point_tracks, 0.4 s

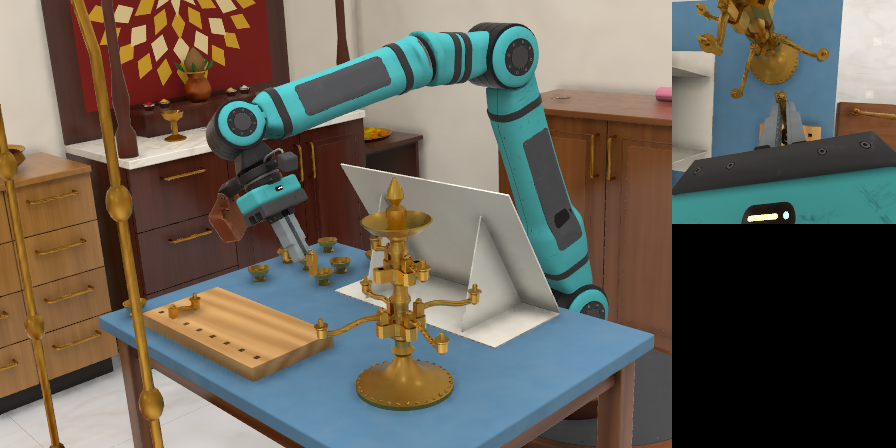R -58 46 1347, 46 89 -1, -55 28 -78, 8. Base. Camera 642, -7 -95 -29
0: (264.5, 185.8, 1.348)
1: (304.3, 249.2, 1.358)
2: (293.9, 254.7, 1.336)
base: (0.000, 0.000, 0.000)

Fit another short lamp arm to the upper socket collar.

0: (280.3, 180.0, 1.291)
1: (323.5, 242.4, 1.319)
2: (320.6, 246.7, 1.300)
